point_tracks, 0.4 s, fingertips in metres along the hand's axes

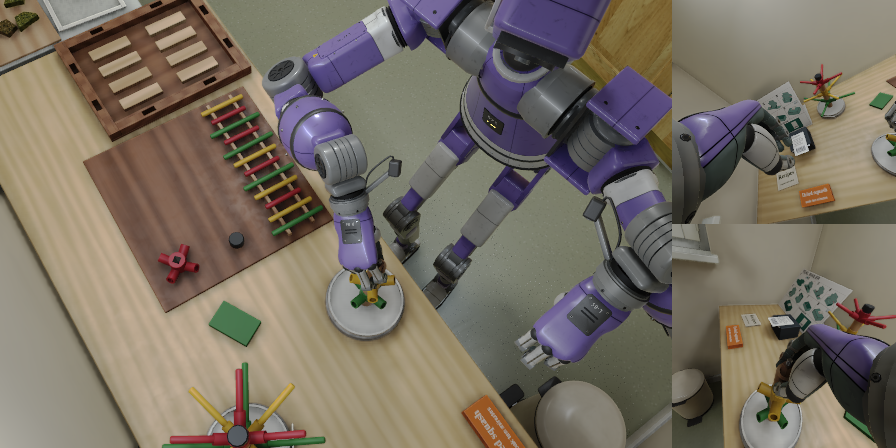R 75 77 1120, 33 45 83, -10 89 -45, 21, tips 14 29 124, 23 63 125, 5 67 125, -10 43 56. L 267 152 844, -7 40 92, 72 -62 32, 14, tips 15 -32 124, 23 -61 125, 6 -61 125, -10 -40 66. Base. Camera 1266, 6 -40 -92
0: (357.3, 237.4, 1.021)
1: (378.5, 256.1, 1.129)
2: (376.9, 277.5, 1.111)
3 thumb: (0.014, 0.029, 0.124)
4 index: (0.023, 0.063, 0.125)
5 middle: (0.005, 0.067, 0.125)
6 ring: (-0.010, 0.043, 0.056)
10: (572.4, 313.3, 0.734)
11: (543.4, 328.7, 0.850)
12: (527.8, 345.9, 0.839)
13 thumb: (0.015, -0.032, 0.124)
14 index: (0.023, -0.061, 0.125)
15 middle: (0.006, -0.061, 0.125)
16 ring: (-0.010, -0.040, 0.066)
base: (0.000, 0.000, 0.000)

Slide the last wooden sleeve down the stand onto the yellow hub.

0: (356.2, 240.8, 1.035)
1: (376.9, 262.9, 1.141)
2: (375.9, 276.4, 1.129)
3 thumb: (0.015, 0.047, 0.118)
4 index: (0.022, 0.055, 0.123)
5 middle: (0.005, 0.056, 0.121)
10: (572.7, 313.3, 0.734)
11: (543.7, 328.7, 0.849)
12: (528.0, 345.9, 0.839)
